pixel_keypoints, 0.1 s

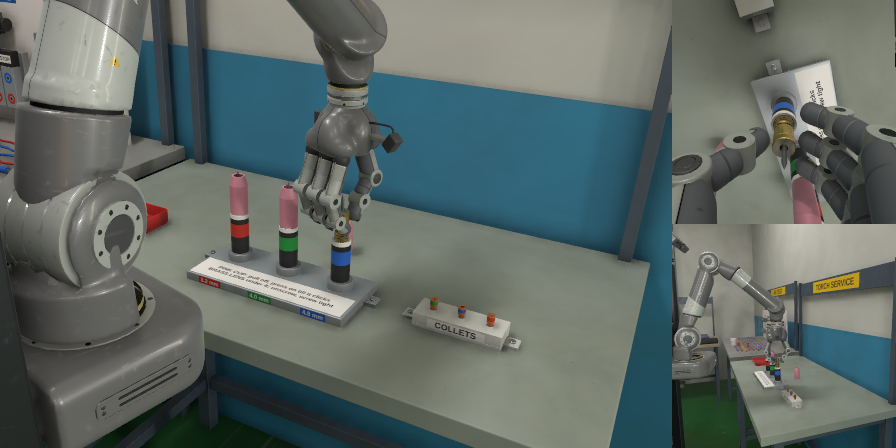R 10 -19 1060, -4 91 42, -72 26 -64, 28, tips 0 -26 176, 30 24 178, 0 25 178, -30 24 178. Camera 570, 3 -91 -41

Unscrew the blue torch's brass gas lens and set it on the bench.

R509373500516476498494486503t500500500i500500500m500499500r500500500
